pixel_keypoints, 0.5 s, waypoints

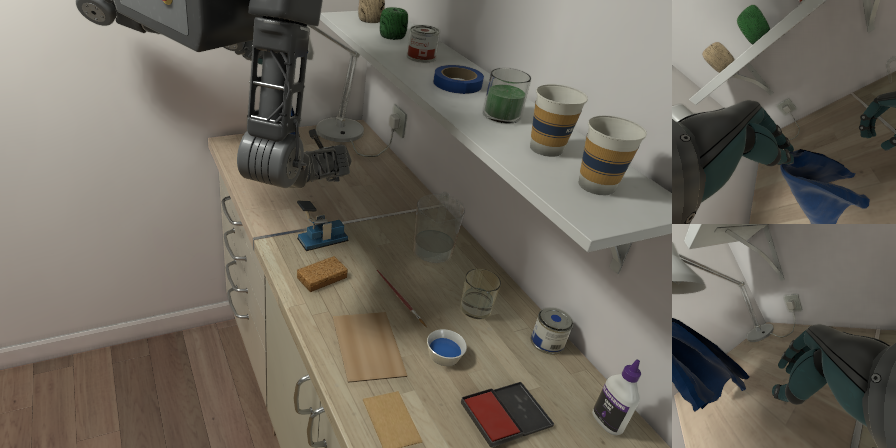R -44 -173 1649, -56 14 82, 74 -36 57, 27, tips 14 26 124, 21 68 125, 4 68 125, -12 68 122. L -142 -367 1657, 10 76 64, -85 40 -35, 0, tips 15 -38 126, 21 -51 126, 4 -49 127, -12 -47 122. Base. Camera 958, 6 -82 -57

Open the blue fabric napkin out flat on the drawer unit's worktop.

R469400514449403527468400520t500500500i500500500m500500500r500500500 L441239500444303499452298501t501481494i499508497m500505497r500500500
